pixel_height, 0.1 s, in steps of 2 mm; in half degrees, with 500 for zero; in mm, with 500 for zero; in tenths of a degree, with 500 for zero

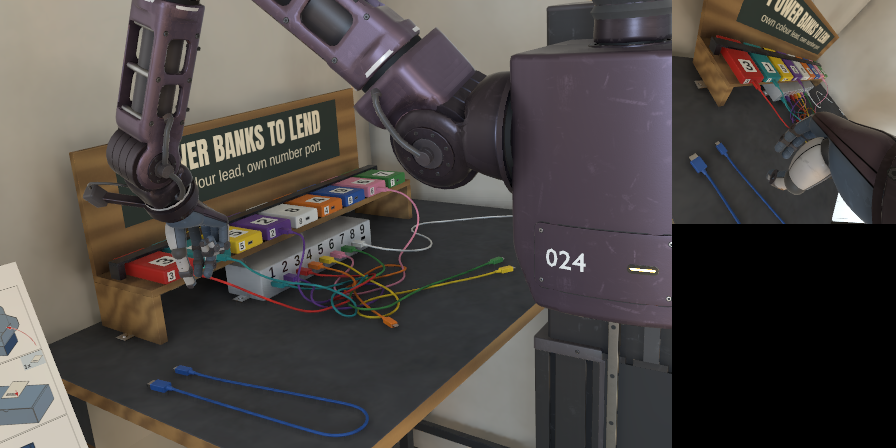R -209 314 881, 0 100 0, 28 0 96, 22, tips 12 22 104, 20 56 105, 6 56 105, -8 34 55, -18 33 50. Base. Camera 1322, -2 29 96, 100 9 0

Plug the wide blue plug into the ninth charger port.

R182294489500510500500t500500500r500500500l501500499 B500500500
